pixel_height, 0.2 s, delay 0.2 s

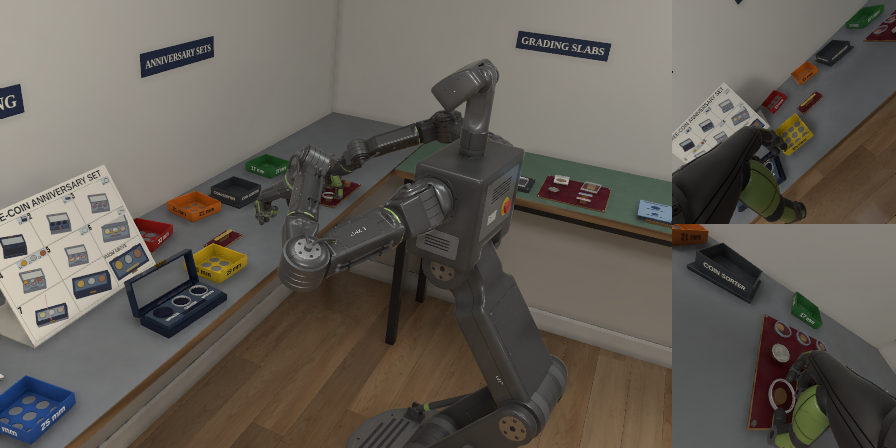R 36 922 2054, -1 100 2, -67 -2 75, 24, tips 16 20 107, 17 74 108, 6 44 66, -9 40 58, -21 40 53. L -94 741 1465, 1 100 0, 83 -1 -56, 77, tips 15 -1 125, 24 -93 125, 6 -93 126, -10 -40 66, -22 -39 60. Base. Camera 944, 3 45 89, 100 -6 0

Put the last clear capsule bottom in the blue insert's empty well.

R328183069500506499485t500504499i501495498m500501496r499501498l500501498 L278223202500500500499t500500500i500501500m500500500r500500500l500500500 B500500500
